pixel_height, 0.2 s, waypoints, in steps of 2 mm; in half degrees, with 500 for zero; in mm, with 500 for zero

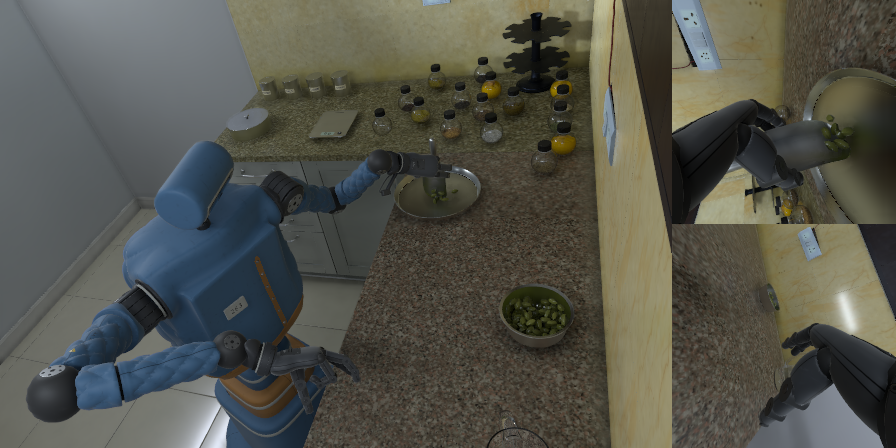R -220 889 586, 40 81 -42, 89 -24 39, 96, tips 17 -10 123, 29 104 124, 6 104 125, -13 40 66. L 99 937 1341, 34 64 69, -92 6 40, 59, tips 17 -6 124, 27 -83 125, 6 -78 124, -14 -43 56. Camera 1900, -15 62 77, 97 23 0

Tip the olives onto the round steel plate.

R330389506t500500500i500500500m500500500r500500500 L434171481500500500485t503467497i498521497m500516495r500501501
